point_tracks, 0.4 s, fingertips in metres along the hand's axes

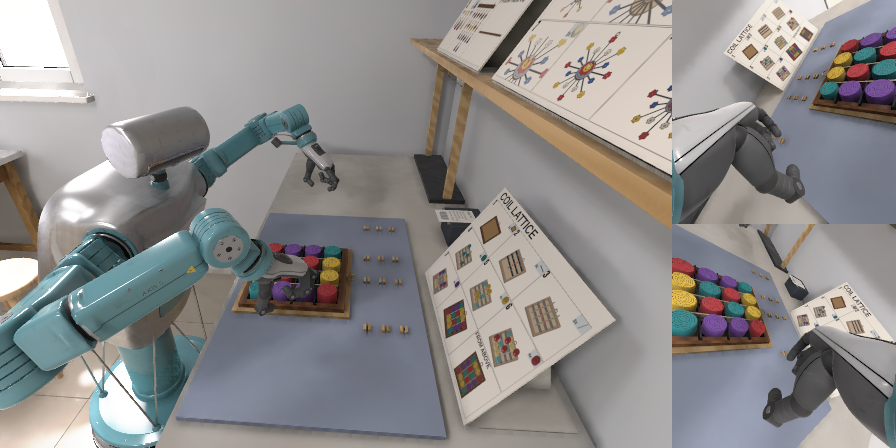R -90 149 674, -1 86 51, 81 -30 51, 33, tips 16 14 109, 15 80 110, 6 43 74. L -46 -106 1109, -2 86 51, -84 -29 46, 33, tips 15 -14 109, 15 -80 110, 6 -43 74. Base. Camera 616, 1 -86 -51
0: (282.5, 250.1, 0.612)
1: (273.8, 309.2, 0.661)
2: (298.8, 297.5, 0.688)
3 thumb: (0.016, 0.014, 0.109)
4 index: (0.015, 0.080, 0.110)
5 middle: (0.006, 0.043, 0.074)
10: (319.7, 150.3, 1.048)
11: (312.8, 186.1, 1.121)
12: (327.0, 190.3, 1.097)
13 thumb: (0.015, -0.014, 0.109)
14 index: (0.015, -0.080, 0.110)
15 middle: (0.006, -0.043, 0.074)
base: (0.000, 0.000, 0.000)

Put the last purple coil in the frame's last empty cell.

0: (284.0, 261.9, 0.583)
1: (273.6, 321.1, 0.635)
2: (302.4, 312.0, 0.654)
10: (319.7, 150.1, 1.048)
11: (312.8, 186.0, 1.121)
12: (327.1, 190.2, 1.097)
15 middle: (0.006, -0.044, 0.074)
